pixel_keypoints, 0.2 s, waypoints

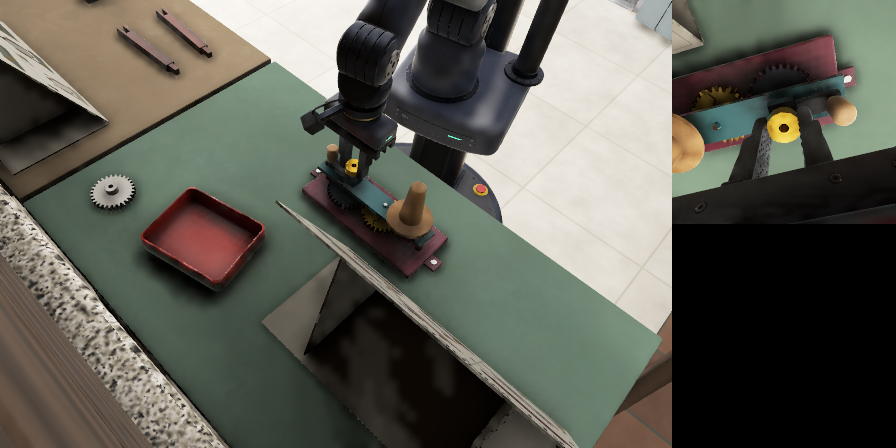R 30 -97 898, -6 57 82, -74 -58 35, 27. Base. Camera 761, 6 -58 -81

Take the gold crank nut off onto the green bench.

R525327493521413499513402488 B500500500
